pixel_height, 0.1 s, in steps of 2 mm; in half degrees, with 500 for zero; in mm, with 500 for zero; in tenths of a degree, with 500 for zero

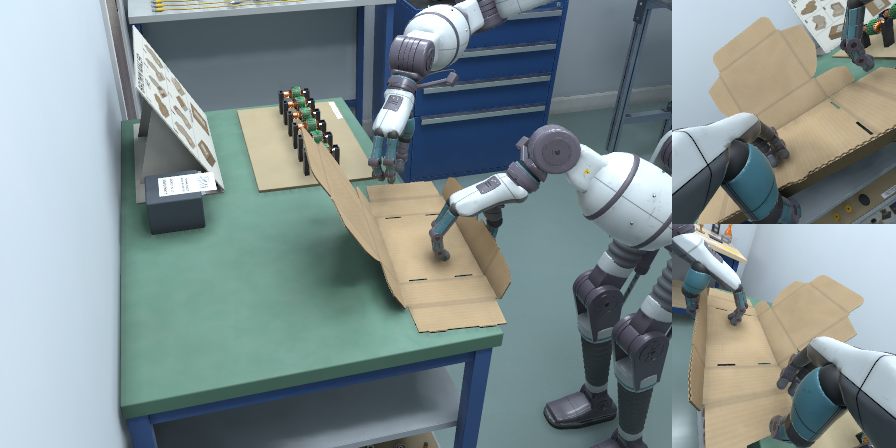R 122 720 1317, 0 99 -11, -52 -9 -85, 40, tips 22 27 153, 33 88 154, 9 88 154. L 241 758 1072, -11 99 -3, 97 11 20, 62, tips 22 -17 153, 34 -101 155, 9 -97 154. Base. Camera 1656, 0 55 84, 100 0 0

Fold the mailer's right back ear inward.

R382167466498503498491t500504500i500496500m500496500 L462252443501500496501t500499500i500503500m500494503 B500500500
